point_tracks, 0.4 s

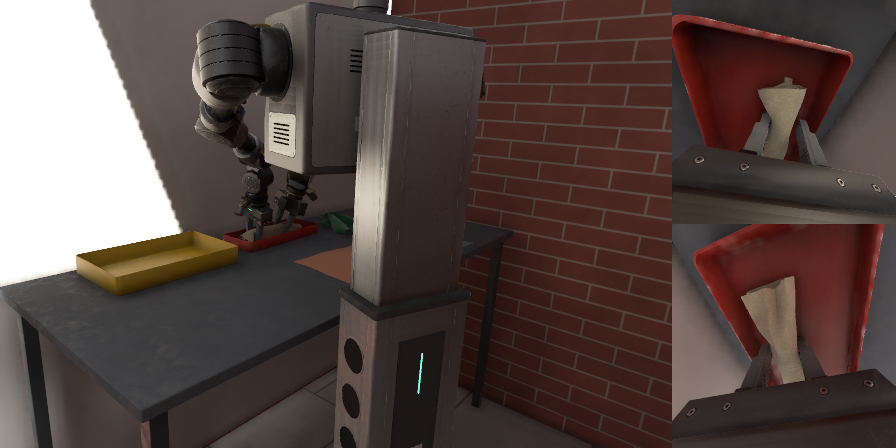R -191 13 1619, -39 88 27, 74 47 -48, 36. L -267 33 1525, -16 81 56, -73 -48 49, 36. Base. Camera 448, 4 -97 -25
0: (292.3, 195.4, 1.587)
1: (274.3, 222.9, 1.632)
2: (285.3, 230.5, 1.605)
10: (255.2, 202.4, 1.458)
11: (247.3, 229.1, 1.539)
12: (258.4, 237.5, 1.512)
base: (0.000, 0.000, 0.000)

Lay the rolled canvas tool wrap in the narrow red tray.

0: (291.7, 195.2, 1.588)
1: (273.3, 222.4, 1.634)
2: (285.1, 230.5, 1.605)
10: (254.4, 202.1, 1.460)
11: (246.3, 228.5, 1.542)
12: (258.2, 237.4, 1.513)
